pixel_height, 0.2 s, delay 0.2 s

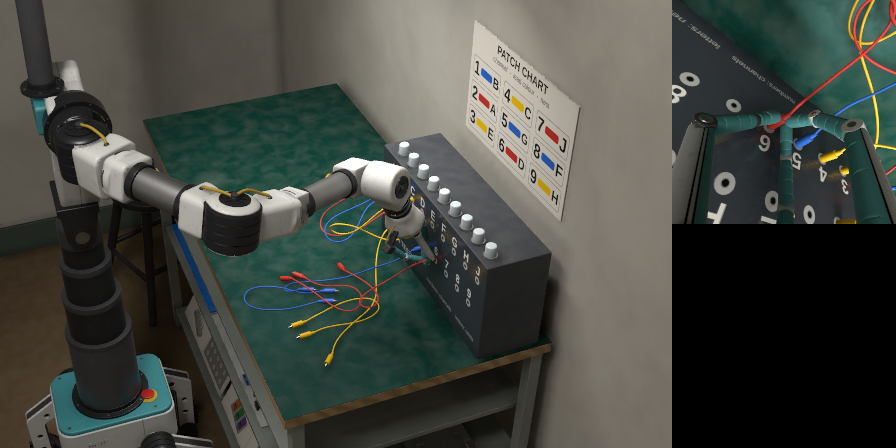R 192 1368 1731, 32 90 29, -55 -8 83, 4, tips 0 -11 197, 3 7 197, -5 6 199. Base. Camera 1489, 0 59 81, 100 0 0

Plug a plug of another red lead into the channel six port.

R426257124516500506527t500524491i475480486m527481484 B500500500
